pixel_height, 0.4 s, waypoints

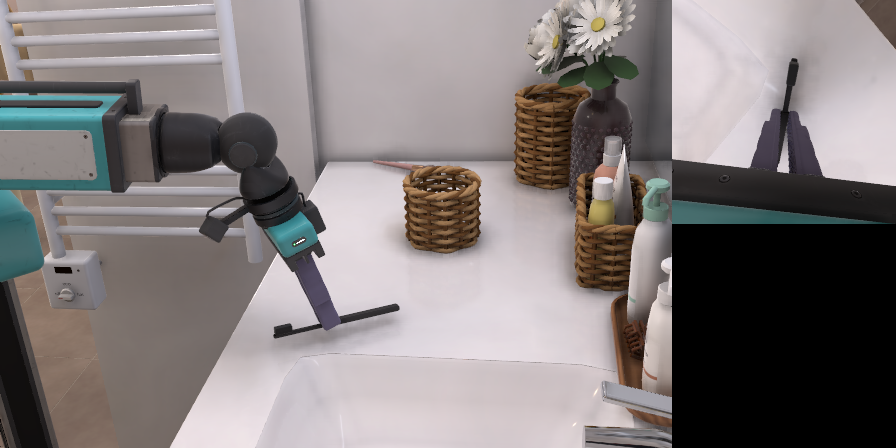R -56 578 970, 28 96 7, -33 2 94, 11. Camera 613, -3 42 91, 100 8 0

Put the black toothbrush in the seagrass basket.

R349245107469456514489
